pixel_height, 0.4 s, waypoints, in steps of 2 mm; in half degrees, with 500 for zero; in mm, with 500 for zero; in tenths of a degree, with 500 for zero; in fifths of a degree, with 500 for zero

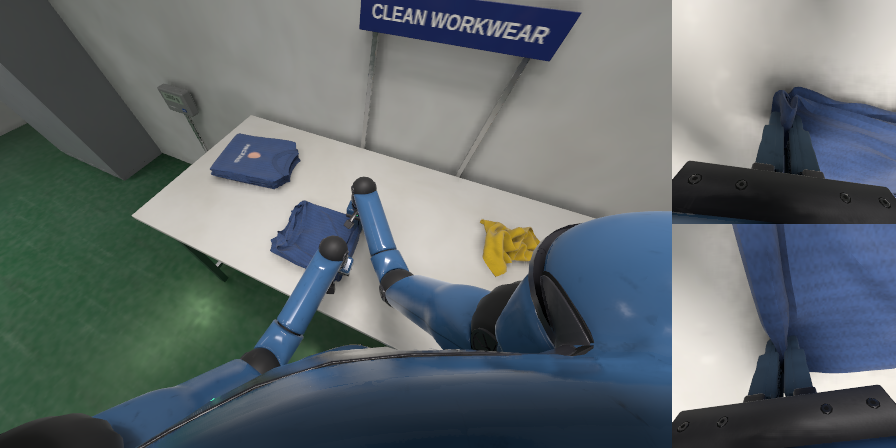R 90 773 512, 2 100 3, -93 0 37, 9. L 10 771 327, 8 98 16, -93 1 37, 9. Base. Head -15 56. Camera 1616, 0 83 56, 100 0 0

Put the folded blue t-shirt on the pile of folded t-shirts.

R359206481500500500495 L337253482499500500495 B500500500 E501500
